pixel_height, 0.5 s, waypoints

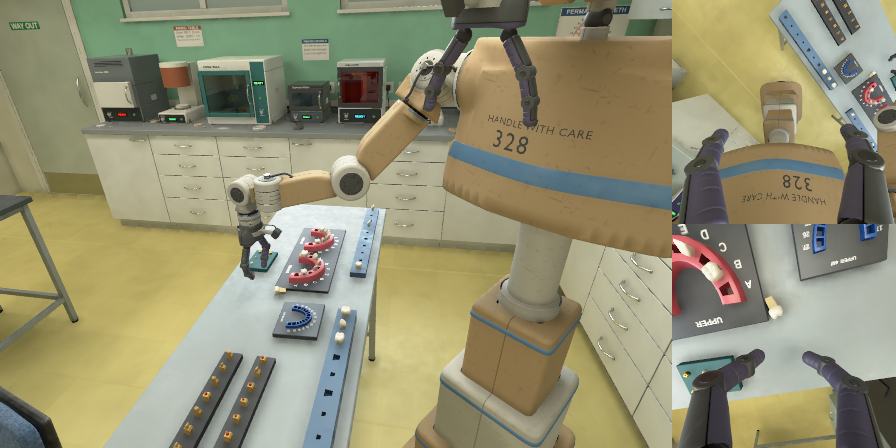R -236 593 874, 1 100 -2, -39 -1 -92, 43, tips 0 -31 146, 0 29 147. L 186 104 527, 0 100 0, -67 0 75, 126, tips 0 75 146, 0 -74 147. Base. Camera 679, -1 46 89, 100 3 0

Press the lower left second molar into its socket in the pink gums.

R262269086502594500498t500501500i500499500 L475107575500500500500 B500500500
